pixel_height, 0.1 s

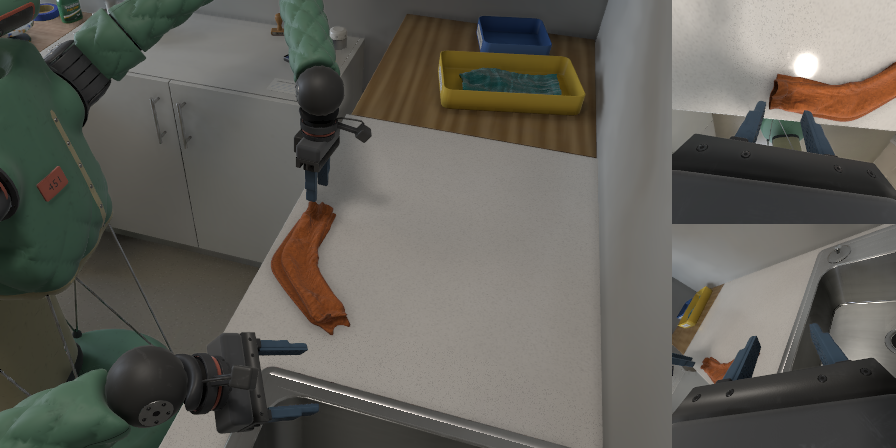R -34 689 468, 80 47 37, 21 35 -91, 70. L -25 759 964, -2 100 -6, -36 -7 -93, 50. Base. Camera 840, 1 66 75, 100 -2 0

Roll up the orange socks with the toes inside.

R301378151 L317188077 B500500500
